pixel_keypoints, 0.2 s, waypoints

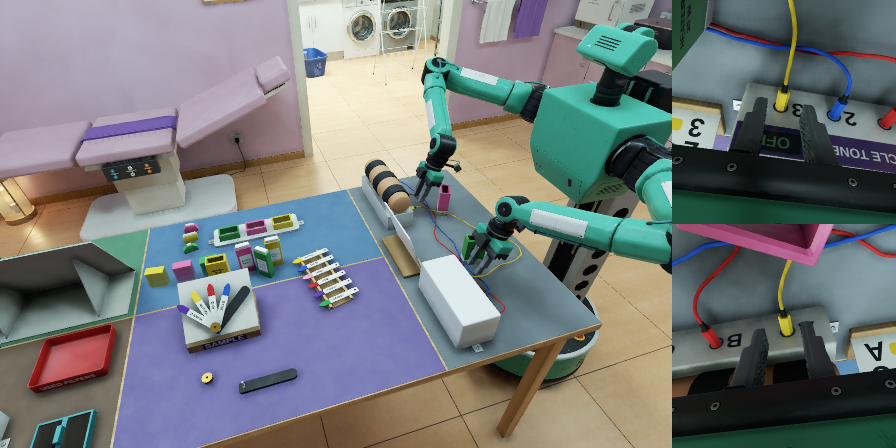R 314 -105 1406, -28 80 53, 27 60 -76, 32. L 417 125 1116, -29 79 54, 27 60 -75, 32. Base. Camera 1732, -5 -77 -63

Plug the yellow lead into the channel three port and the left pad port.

R605394479587431484595444477 L672490474656550472644529479 B500500500
